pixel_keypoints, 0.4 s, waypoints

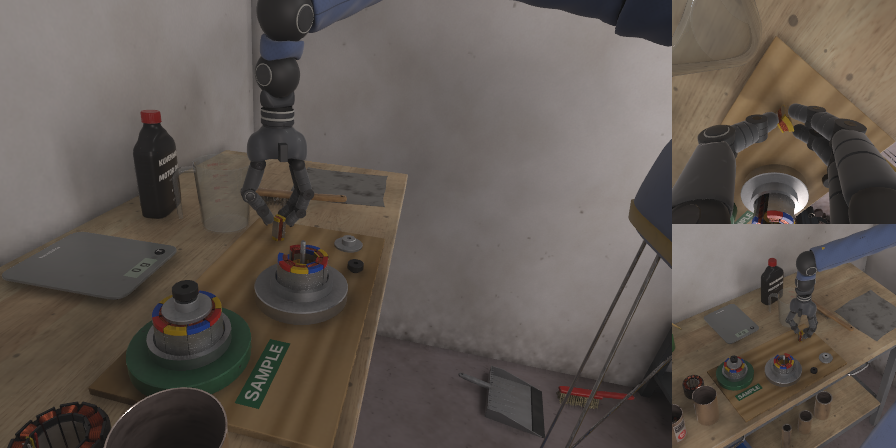R -117 -20 793, -7 90 43, 93 -10 35, 15, tips 0 -19 176, 15 15 177, -15 23 179. Camera 399, 7 -90 -43

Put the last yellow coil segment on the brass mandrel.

R441379485435469489446467484t500502499i500502500m500494498
